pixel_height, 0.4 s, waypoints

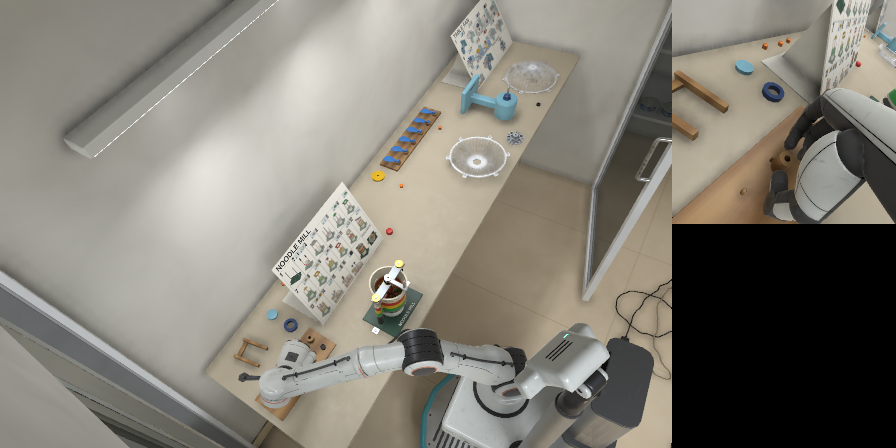R -384 1504 535, -14 99 4, 28 0 96, 20, tips 24 37 154, 24 96 156, 9 62 105, -14 57 94, -30 56 84. Base. Camera 1527, -13 80 59, 99 16 0

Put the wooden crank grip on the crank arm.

R292367023500500500491t500505500i501492500m500500499r500500499l500500500 B500500500
